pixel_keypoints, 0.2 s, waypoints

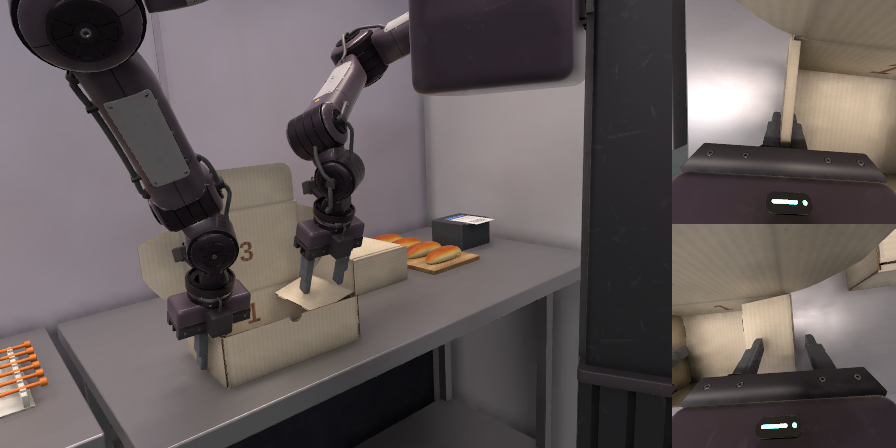R -25 101 899, -15 86 49, 82 -17 55, 60. L -198 208 784, -13 88 46, 80 -17 57, 10. Base. Camera 367, -7 -98 -20

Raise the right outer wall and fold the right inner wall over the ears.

R498530515469624510507605513 L376610500380696502365704506 B500500500
